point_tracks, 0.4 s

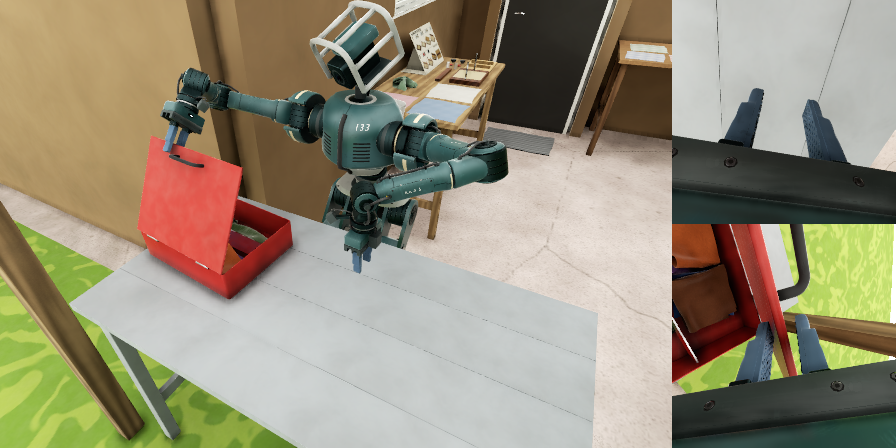R -459 -208 1099, -30 95 -8, -41 -20 -89, 23. L 70 102 1046, 2 79 61, 54 -52 66, 40. Base. Camera 833, -2 -80 -60
0: (185.4, 109.3, 1.109)
1: (177.3, 151.8, 1.118)
2: (165.2, 146.1, 1.079)
10: (362.4, 225.9, 0.972)
11: (366.7, 254.9, 1.066)
12: (355.6, 268.1, 1.026)
base: (0.000, 0.000, 0.000)

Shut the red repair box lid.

0: (197.0, 113.6, 1.157)
1: (190.5, 154.4, 1.160)
2: (180.2, 149.1, 1.124)
10: (362.4, 226.0, 0.973)
11: (366.8, 254.9, 1.066)
12: (355.6, 268.2, 1.026)
